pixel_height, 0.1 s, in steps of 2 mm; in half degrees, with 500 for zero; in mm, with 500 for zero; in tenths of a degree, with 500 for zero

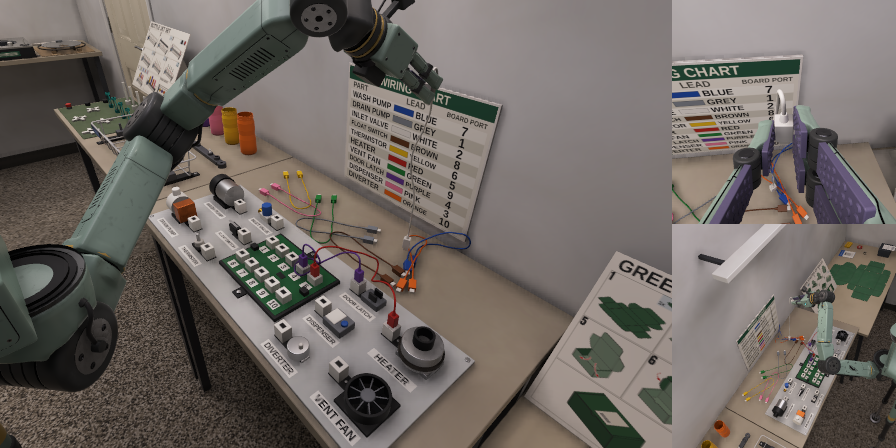R 148 170 655, 69 54 49, 58 0 -81, 15. Base. Camera 1450, 2 57 82, 100 -3 0

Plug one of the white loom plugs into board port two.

R422084640500500500485 B487500500
